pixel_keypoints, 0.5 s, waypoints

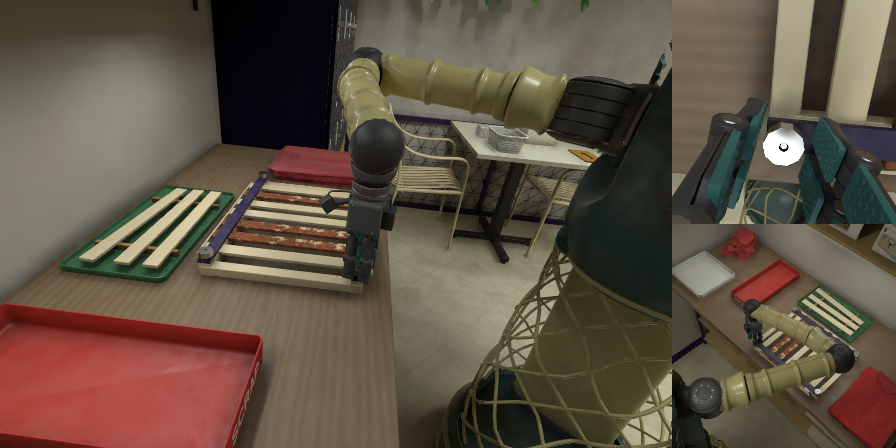R 45 77 675, -9 87 49, 28 -45 85, 36. Base. Camera 457, 8 -87 -49

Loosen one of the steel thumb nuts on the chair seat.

R531476500516566514529552486 B500500500
